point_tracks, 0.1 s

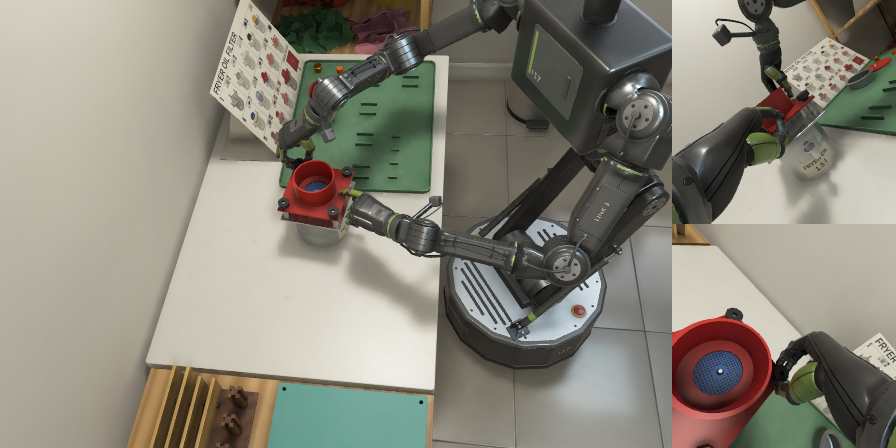R -92 -155 1537, 10 57 82, -99 13 3, 19, tips 13 30 124, 23 65 125, 6 64 125, -9 40 62, -21 40 56. L 48 -21 1490, -38 19 91, 70 70 15, 0, tips 33 -78 95, 29 -110 121, 5 -40 64, -10 -38 58, -22 -37 55. Base. Camera 2087, -9 -57 -82
0: (290.4, 127.5, 1.439)
1: (306.0, 159.8, 1.537)
2: (290.4, 162.0, 1.538)
3: (0.013, 0.030, 0.124)
4: (0.023, 0.065, 0.125)
5: (0.006, 0.064, 0.125)
6: (-0.009, 0.040, 0.062)
7: (-0.021, 0.040, 0.056)
10: (376.9, 203.5, 1.382)
11: (357.8, 217.2, 1.492)
12: (352.1, 211.4, 1.489)
13: (0.033, -0.078, 0.095)
14: (0.029, -0.110, 0.121)
15: (0.005, -0.040, 0.064)
16: (-0.010, -0.038, 0.058)
17: (-0.022, -0.037, 0.055)
base: (0.000, 0.000, 0.000)

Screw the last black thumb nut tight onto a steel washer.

0: (290.3, 127.8, 1.438)
1: (302.6, 162.2, 1.533)
2: (292.9, 159.9, 1.540)
3: (0.013, 0.029, 0.124)
4: (0.023, 0.066, 0.125)
5: (0.007, 0.065, 0.125)
6: (-0.009, 0.040, 0.064)
7: (-0.021, 0.040, 0.058)
10: (376.7, 204.4, 1.385)
11: (358.2, 218.7, 1.495)
12: (352.4, 212.9, 1.492)
14: (0.028, -0.102, 0.124)
17: (-0.022, -0.038, 0.055)
